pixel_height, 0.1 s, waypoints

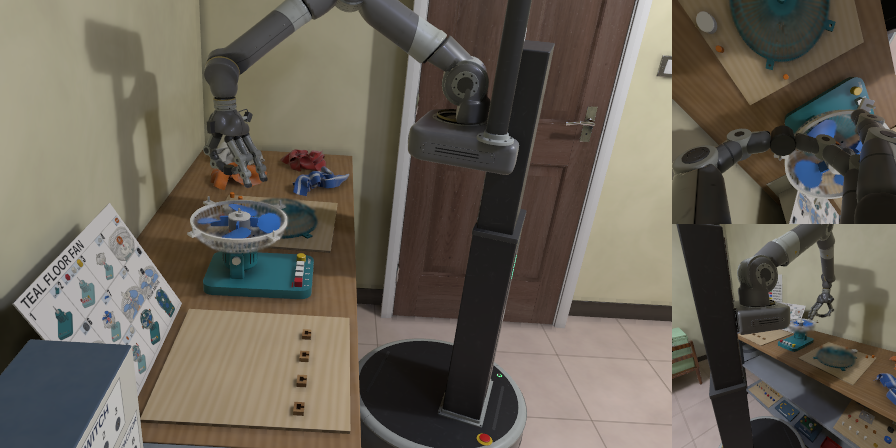R -264 562 1522, 5 100 -4, 82 -6 -57, 25, tips 0 -27 157, 30 96 176, 0 22 160, -30 94 176. Base. Camera 805, 2 42 91, 100 -6 0

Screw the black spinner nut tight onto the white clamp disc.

R234181244499451500486t500506498i500498501m500491497r500500500 B500500501
